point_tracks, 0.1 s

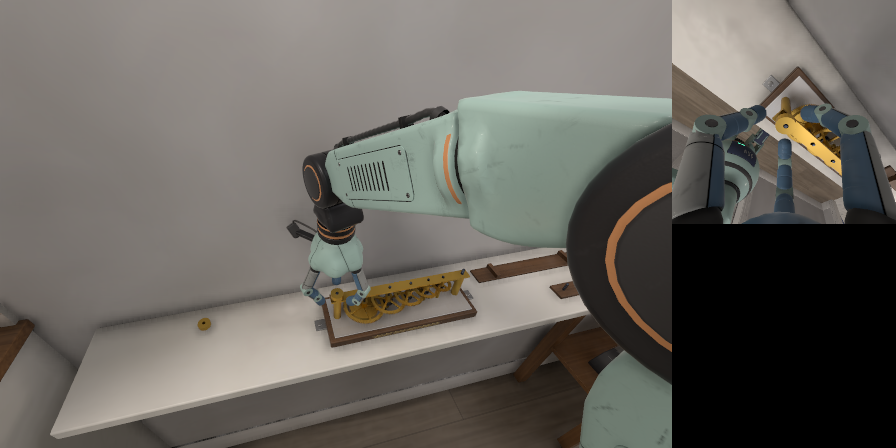R 0 130 560, 0 77 63, 88 -29 36, 46, tips 0 -32 147, 26 15 146, -26 16 146. Base. Camera 557, 0 -78 -63
0: (335.3, 245.2, 0.484)
1: (319.5, 297.7, 0.548)
2: (350.0, 284.7, 0.572)
3: (0.000, -0.032, 0.147)
4: (0.026, 0.015, 0.146)
5: (-0.026, 0.016, 0.146)
base: (0.000, 0.000, 0.000)

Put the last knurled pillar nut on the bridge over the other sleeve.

0: (335.5, 245.1, 0.484)
1: (319.9, 297.6, 0.548)
2: (350.0, 284.7, 0.572)
3: (0.000, -0.031, 0.147)
5: (-0.027, 0.015, 0.146)
